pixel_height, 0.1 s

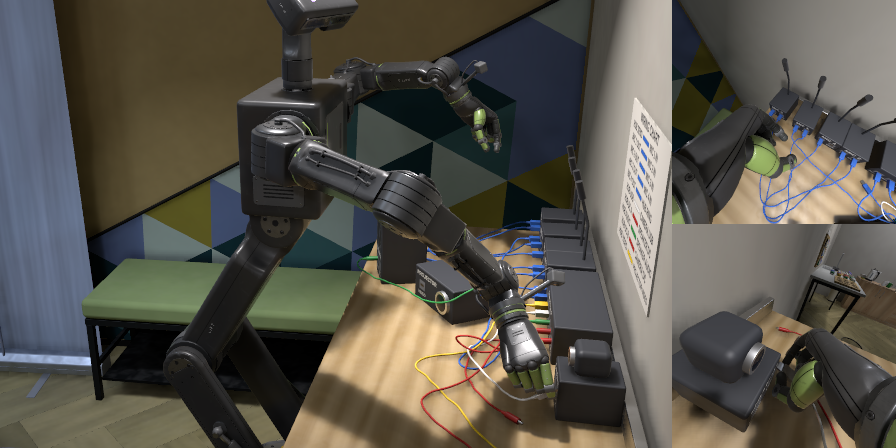R 369 748 1157, 38 90 -19, -11 -16 -98, 5, tips 19 32 107, 18 59 109, 7 46 62, -10 44 55, -22 42 50. L 390 503 1908, 18 83 -52, -75 -23 -62, 13, tips 15 -27 124, 15 -67 125, 7 -43 74, -10 -40 66, -21 -39 60. Base. Camera 794, 0 35 94, 100 0 0

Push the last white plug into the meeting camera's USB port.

R545394046500500500495t501515492i504484490m500500500r500500499l500500500 L490146292500500500499t500501500i500500500m500500500l500500500 B500500500
